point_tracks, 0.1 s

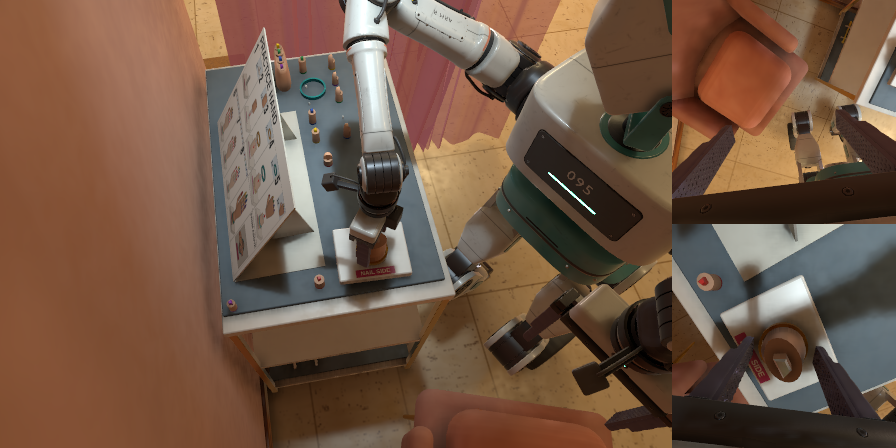R 73 39 1007, 1 46 89, 43 -80 41, 75. L 307 194 644, 1 46 89, -60 -71 37, 128. Base. Camera 1742, -1 -46 -89
0: (374.5, 214.1, 0.901)
1: (361.2, 262.1, 0.988)
2: (380.4, 223.4, 1.027)
10: (619.0, 352.2, 0.537)
11: (530.5, 328.1, 0.672)
12: (619.6, 422.8, 0.616)
base: (0.000, 0.000, 0.000)

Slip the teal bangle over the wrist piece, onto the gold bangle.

0: (370.2, 194.9, 0.872)
1: (355.3, 245.4, 0.960)
2: (378.2, 207.6, 0.997)
10: (619.2, 352.0, 0.537)
11: (530.7, 328.0, 0.672)
12: (619.7, 422.7, 0.616)
